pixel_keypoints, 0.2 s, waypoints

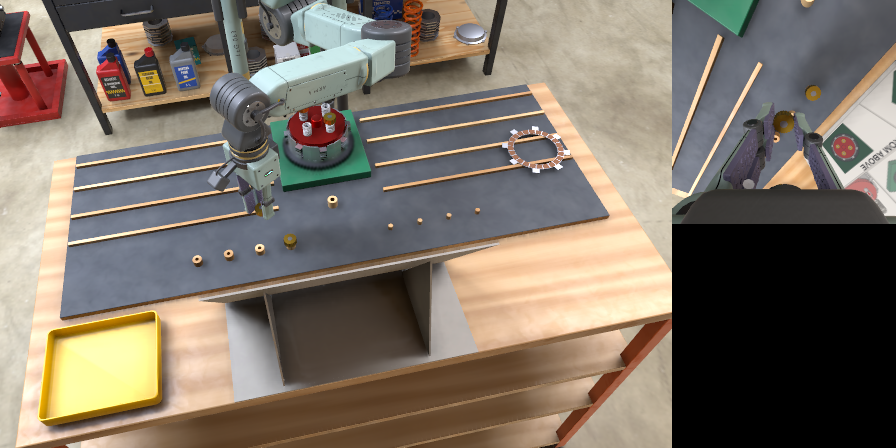R -137 -34 1058, 3 60 80, 71 55 -44, 23. Base. Camera 926, -3 -61 -79

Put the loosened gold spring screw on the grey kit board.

R411441507418496505424514506 B500500500
